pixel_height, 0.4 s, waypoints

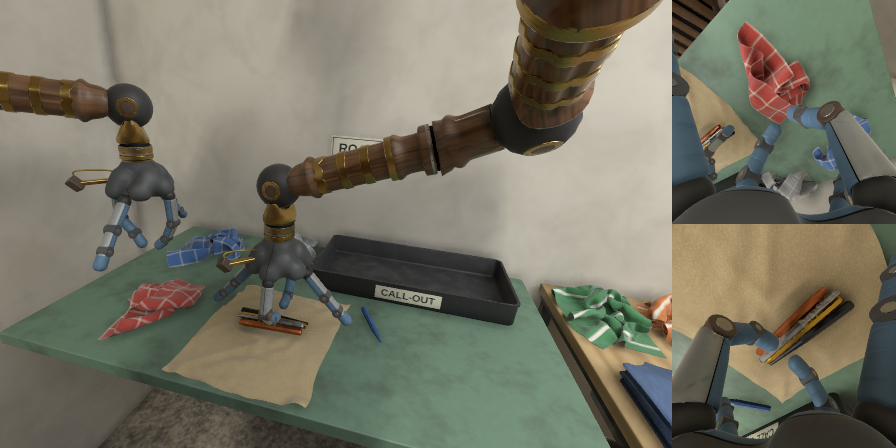R -95 447 599, 0 100 0, 22 0 98, 25, tips 0 -22 163, 143 0 160, 0 22 162, -144 0 159. L -393 328 676, 0 100 0, -100 1 8, 18, tips 0 19 179, 146 0 158, 0 -19 179, -143 0 160. Base. Camera 485, 2 36 93, 100 -6 0

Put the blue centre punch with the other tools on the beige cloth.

R324304058500527500502t500499500i503500497m500502500r498500498 L150240158500500500501t500499499i500500500m500500500r497500497 B500500500
